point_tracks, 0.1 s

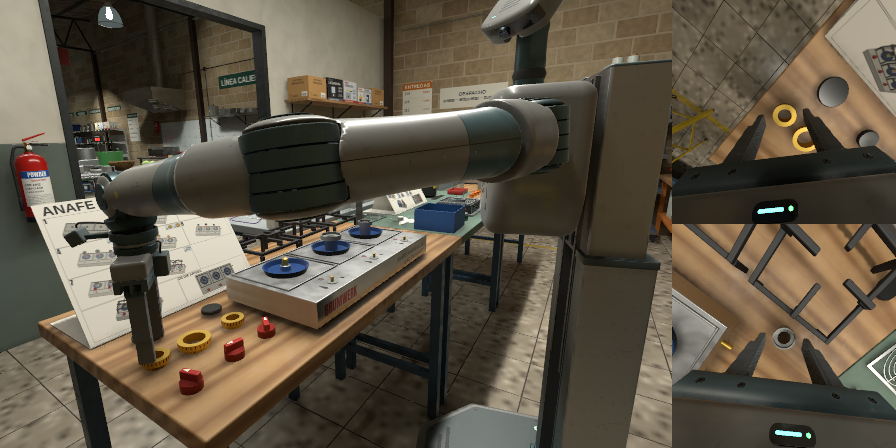R 90 -16 1401, 3 97 23, 5 -23 97, 68. L -317 204 622, 3 97 23, -28 -21 94, 70. Base. Camera 375, -3 -97 -23
0: (357.7, 188.0, 1.374)
1: (358.4, 221.3, 1.359)
2: (358.0, 216.4, 1.444)
10: (140.2, 276.3, 0.594)
11: (155.5, 329.1, 0.664)
12: (145.1, 356.4, 0.580)
base: (0.000, 0.000, 0.000)

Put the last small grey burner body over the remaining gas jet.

0: (358.0, 192.9, 1.378)
1: (358.7, 226.3, 1.363)
2: (358.4, 221.0, 1.448)
10: (140.4, 276.1, 0.595)
11: (155.6, 328.9, 0.664)
12: (145.3, 356.2, 0.580)
